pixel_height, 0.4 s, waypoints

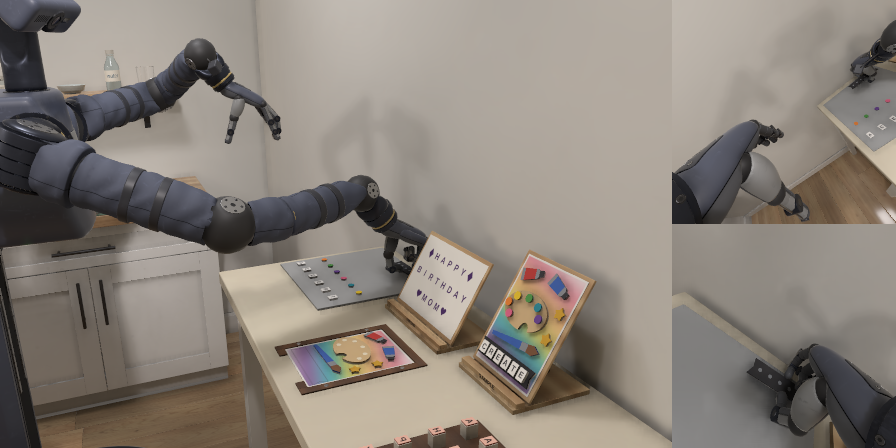R 137 483 1215, 2 100 1, 94 -3 35, 11, tips 18 29 107, 17 66 107, 7 44 64, -10 41 57, -21 41 52. L -208 215 1455, 0 100 0, -95 0 -30, 96, tips 15 12 123, 21 -106 124, 4 -106 125, -13 -107 122, -28 -104 102. Camera 495, -1 29 96, 100 4 0

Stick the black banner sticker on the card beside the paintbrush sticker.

R384273023500499500489t500506497i501495498m500500500r500502499l500500500 L252136280
